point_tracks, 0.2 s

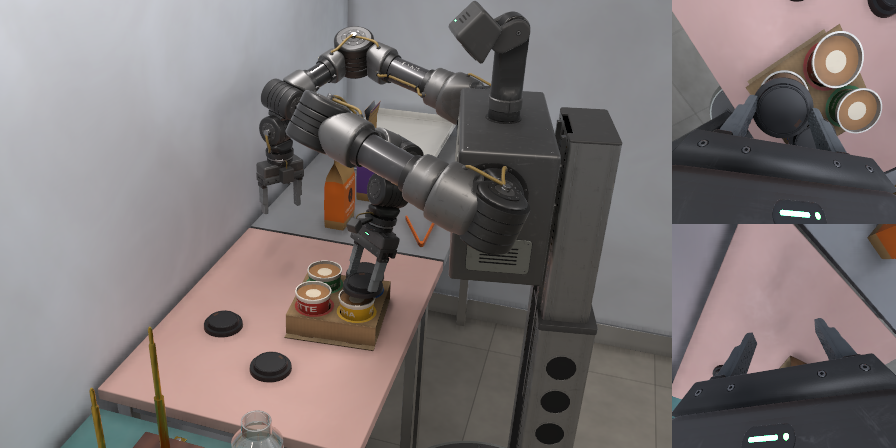R -140 -50 2004, -1 88 47, 85 -24 47, 82. L 60 119 1732, -26 92 31, -52 -40 75, 72. Base. Camera 1058, 1 -88 -47
0: (278.9, 160.1, 1.948)
1: (262.3, 208.0, 1.980)
2: (297.6, 198.8, 2.028)
10: (376.9, 227.1, 1.695)
11: (350.8, 267.6, 1.767)
12: (373.7, 286.4, 1.698)
base: (0.000, 0.000, 0.000)

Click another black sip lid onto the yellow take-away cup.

0: (278.8, 160.2, 1.947)
1: (262.2, 208.2, 1.980)
2: (297.5, 198.9, 2.028)
10: (371.2, 233.1, 1.694)
11: (345.4, 273.5, 1.765)
12: (367.9, 292.4, 1.697)
